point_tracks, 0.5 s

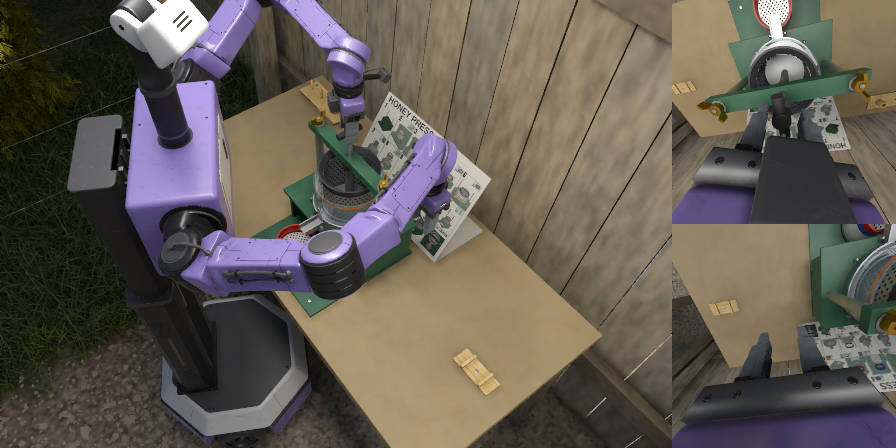R 192 -7 1285, 1 59 81, -60 -64 48, 38. L 30 -222 1365, 2 60 80, -24 -78 58, 44. Base. Camera 1394, -1 -59 -80
0: (427.1, 185.2, 1.188)
1: (429.6, 228.3, 1.271)
2: (412.3, 211.8, 1.298)
10: (347.7, 89.8, 1.269)
11: (344.4, 120.4, 1.384)
12: (351.2, 138.8, 1.346)
base: (0.000, 0.000, 0.000)

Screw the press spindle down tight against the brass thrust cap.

0: (427.4, 185.4, 1.188)
1: (429.8, 228.5, 1.271)
2: (412.5, 212.0, 1.299)
10: (352.8, 78.9, 1.217)
11: (348.9, 111.5, 1.332)
12: (356.1, 130.5, 1.295)
